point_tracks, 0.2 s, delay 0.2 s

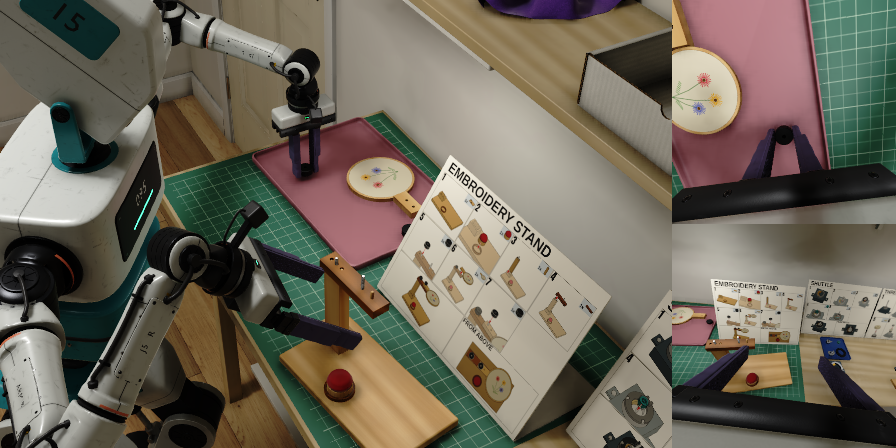R -7 114 1290, 71 30 63, 38 60 -70, 128. L -67 -123 2047, 1 75 66, -88 32 -35, 31. Base. Camera 1275, 0 -76 -65
0: (264.3, 282.5, 1.213)
1: (311.0, 270.6, 1.342)
2: (350.6, 341.3, 1.237)
10: (302.9, 122.5, 1.968)
11: (294.1, 170.6, 2.038)
12: (314.7, 163.8, 2.056)
base: (0.000, 0.000, 0.000)

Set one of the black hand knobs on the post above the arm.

0: (264.2, 282.8, 1.213)
1: (310.9, 270.8, 1.341)
2: (350.5, 341.6, 1.237)
10: (302.4, 106.9, 1.942)
11: (295.5, 155.5, 2.014)
12: (312.5, 150.0, 2.028)
